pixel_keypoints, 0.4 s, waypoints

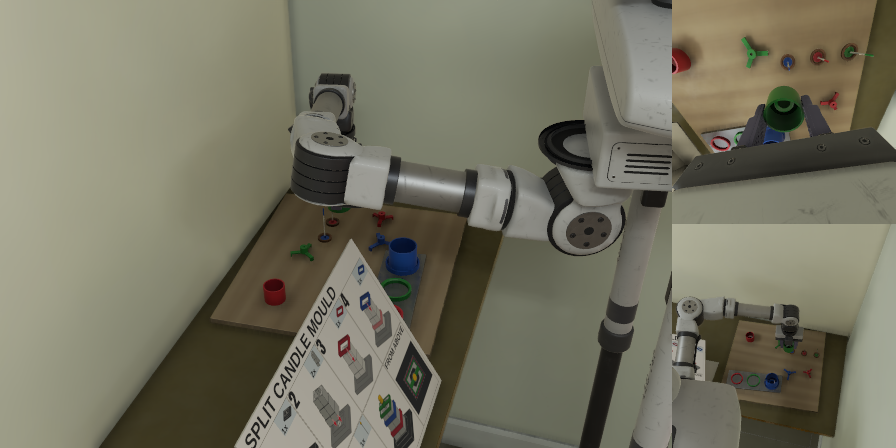R 6 -55 1592, 3 82 57, 20 -56 80, 47. Base. Camera 988, -4 -82 -57

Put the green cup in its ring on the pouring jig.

R530421455528515458533488456 B500500500
